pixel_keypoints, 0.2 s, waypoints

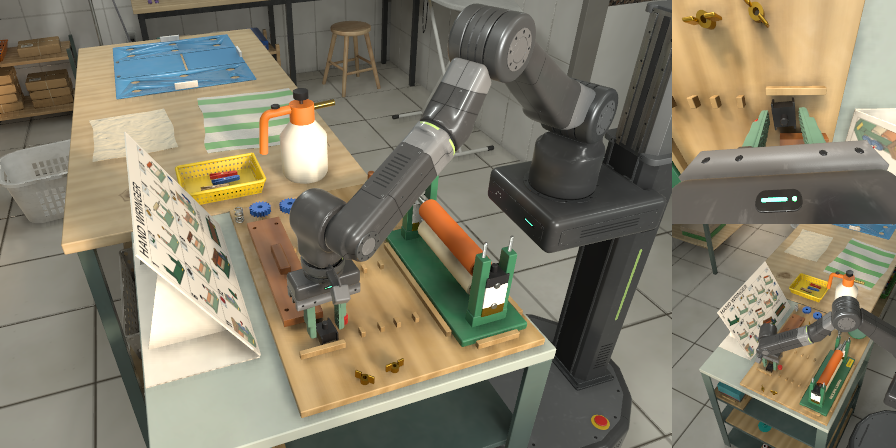R -18 174 975, 2 82 58, -92 25 -32, 41. Base. Camera 741, -2 -82 -57

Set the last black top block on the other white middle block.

R486572503505643502472659502 B500500500
